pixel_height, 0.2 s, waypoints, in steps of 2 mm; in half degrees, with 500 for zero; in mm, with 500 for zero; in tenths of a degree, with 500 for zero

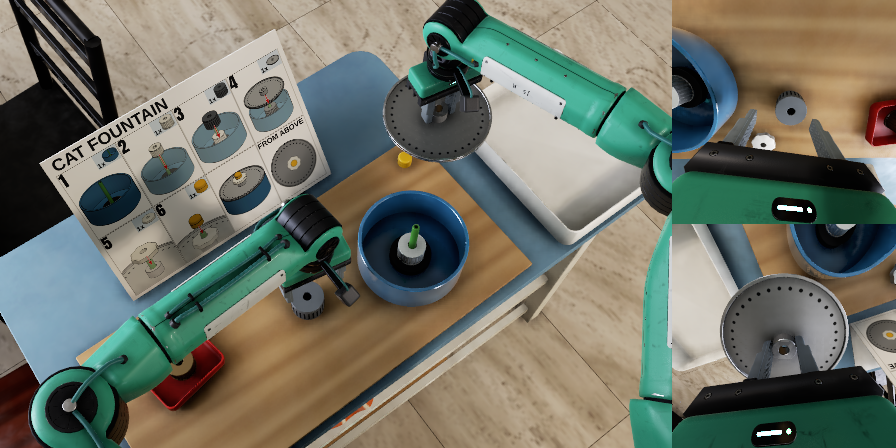R 167 1076 721, 0 100 -1, -90 0 -44, 33. L -41 1150 440, 0 100 0, -90 0 -44, 78. Base. Camera 2045, 0 90 43, 100 0 0

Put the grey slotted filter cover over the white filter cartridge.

R438109485500500500468 L306289439500500500500 B500500500
